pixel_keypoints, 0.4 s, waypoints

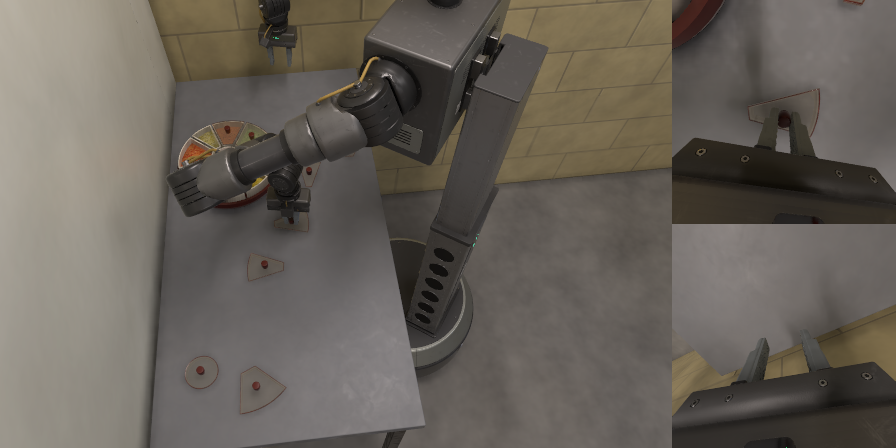R -175 -516 1682, 0 54 84, -99 -10 7, 44. L -124 -13 1478, 0 54 84, 100 6 -4, 16. Base. Camera 1257, 0 -54 -84

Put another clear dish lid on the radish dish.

R441208500 L444417451451459454444458454 B500500500
